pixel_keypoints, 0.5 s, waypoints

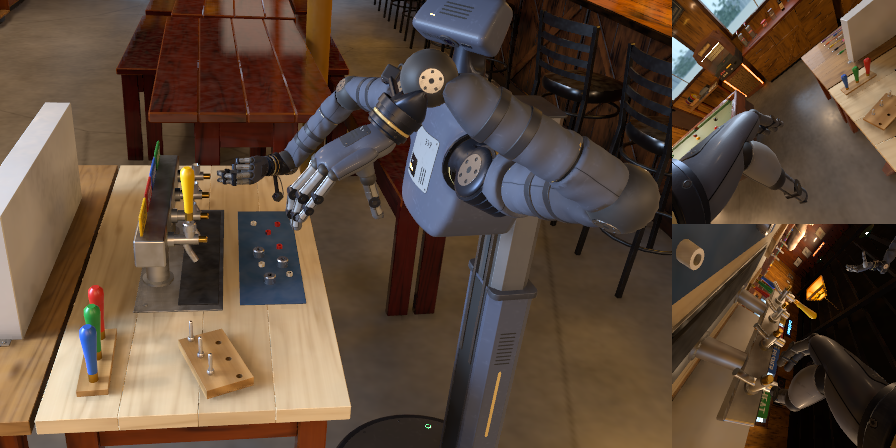R -319 -137 1973, -98 -1 -19, 18 31 -93, 32, tips 15 23 124, 24 70 126, 7 70 125, -10 40 66, -21 39 59. L 1 -16 975, -6 88 47, 98 -4 21, 96, tips 15 12 123, 21 -106 124, 4 -106 125, -13 -107 122, -28 -104 102. Base. Camera 969, 6 -88 -47

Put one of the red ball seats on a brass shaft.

R429427500386420506386431494t500470500i495531500m499474464r500500500l500500500 L505360500
